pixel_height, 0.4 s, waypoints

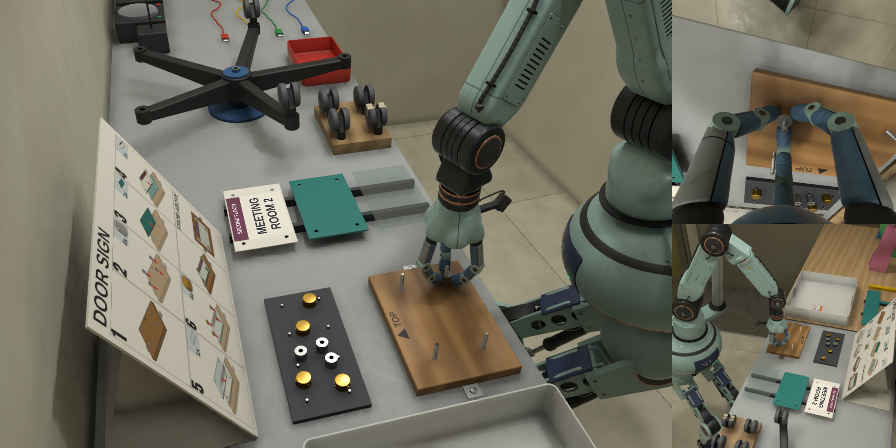R 186 687 712, 1 100 1, -5 1 -100, 17, tips 0 -16 146, 15 9 146, -14 8 146. Base. Camera 724, 1 64 77, 100 -1 0

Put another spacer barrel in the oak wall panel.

R428261081500503500507t500496500i503501501m496502501 B500500500
